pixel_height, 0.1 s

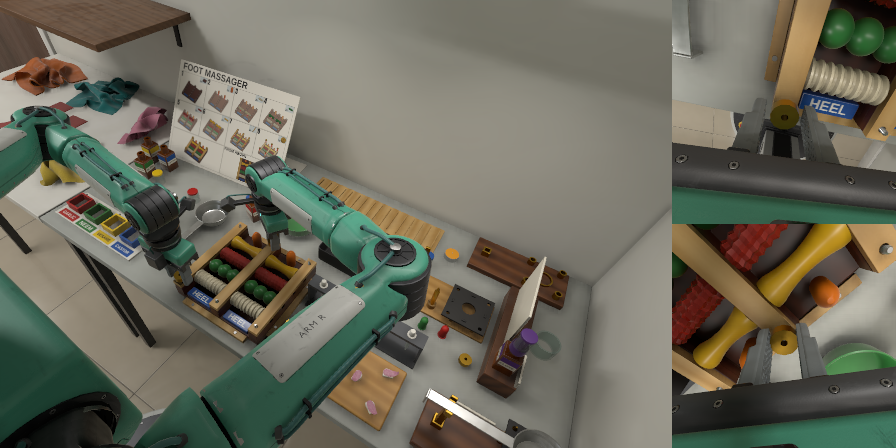R -112 714 606, -1 100 0, -42 0 91, 24. L -307 713 493, 0 100 0, 88 0 -47, 35. Base. Camera 780, 5 73 69, 100 -6 0

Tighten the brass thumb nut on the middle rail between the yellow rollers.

R272240066499562499476 L179274067500446500465 B500500500
